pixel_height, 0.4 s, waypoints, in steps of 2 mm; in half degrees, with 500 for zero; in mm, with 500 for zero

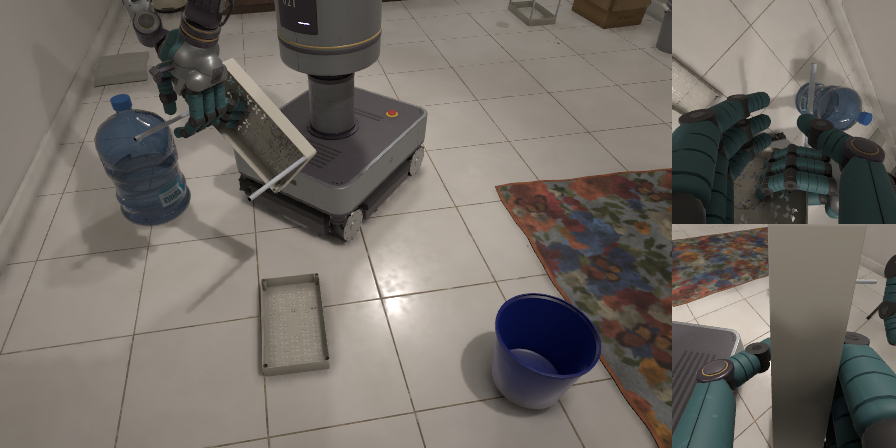R -298 704 1241, 72 51 -48, -50 -11 -86, 0, tips 0 -20 232, 37 6 229, 0 5 229, -37 5 229. L -406 625 1096, -41 90 15, -74 -43 52, 41, tips 0 35 232, 37 -33 235, 0 -34 235, -37 -33 235. Camera 1291, -2 68 74, 100 2 0

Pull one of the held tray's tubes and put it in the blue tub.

R236111293500500500500t500524489i500488494m500488494r500493497 L160110332501498499491t500494499i500505500m500504500r500503500
